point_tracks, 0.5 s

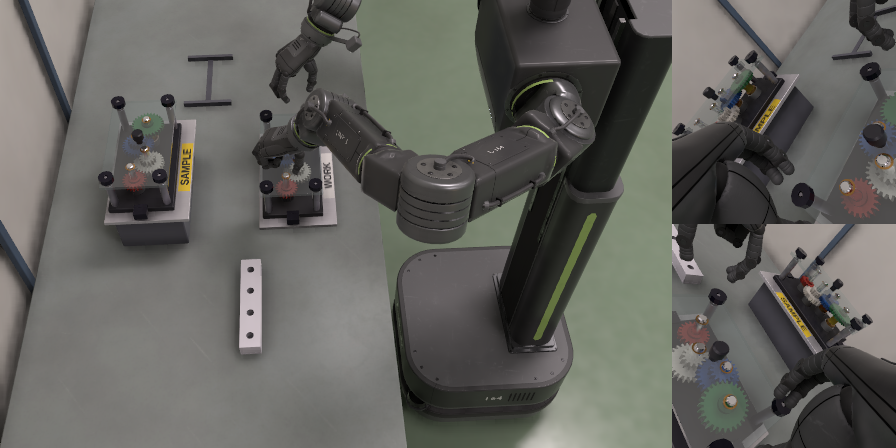R -76 -258 1464, 1 60 80, -89 37 -27, 40, tips 12 13 105, 20 65 105, 6 66 105, -8 34 56, -18 33 50. L -97 -106 1354, -1 60 80, 93 29 -21, 40, tips 12 -13 105, 20 -65 105, 5 -66 106, -8 -34 55, -18 -33 50. Base. Camera 1173, 0 -60 -80
0: (293.2, 41.9, 1.368)
1: (310.0, 85.8, 1.472)
2: (282.4, 95.6, 1.456)
3: (0.012, 0.013, 0.105)
4: (0.020, 0.065, 0.105)
5: (0.006, 0.066, 0.105)
6: (-0.008, 0.034, 0.056)
7: (-0.018, 0.033, 0.050)
10: (277.7, 116.8, 1.258)
11: (296.4, 168.6, 1.348)
12: (266.1, 159.6, 1.360)
13: (0.012, -0.013, 0.105)
14: (0.020, -0.065, 0.105)
15: (0.005, -0.066, 0.106)
16: (-0.008, -0.034, 0.055)
17: (-0.018, -0.033, 0.050)
base: (0.000, 0.000, 0.000)

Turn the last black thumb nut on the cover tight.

0: (262.3, 63.7, 1.405)
1: (280.0, 103.9, 1.511)
2: (253.9, 115.6, 1.491)
4: (0.020, 0.066, 0.105)
6: (-0.008, 0.033, 0.056)
7: (-0.018, 0.033, 0.049)
10: (314.1, 134.1, 1.297)
11: (330.7, 182.6, 1.388)
12: (300.1, 175.3, 1.398)
14: (0.020, -0.066, 0.105)
16: (-0.009, -0.034, 0.055)
17: (-0.018, -0.033, 0.049)
